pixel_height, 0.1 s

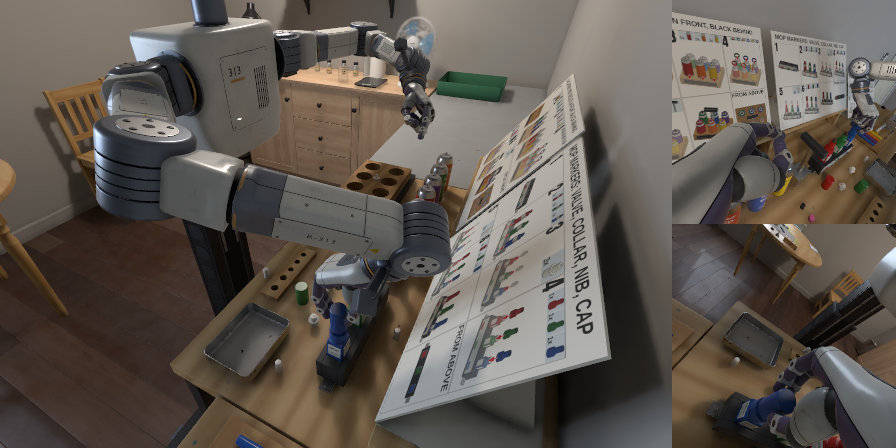R 2 451 359, 0 100 1, -84 -1 54, 21, tips 15 29 124, 24 65 125, 6 64 125, -10 43 56, -22 41 51. L 160 318 805, -56 64 -52, -68 0 74, 0, tips 33 -78 95, 28 -110 121, 5 -40 64, -9 -38 59, -22 -37 55. Base. Camera 601, 0 60 80, 100 1 0

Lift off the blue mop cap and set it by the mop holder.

R337310158499498499485t500517495i499493497m500491496r500500500l500500500 L400131284t500500500i500500500m500500500r500500499l500500500 B500500500
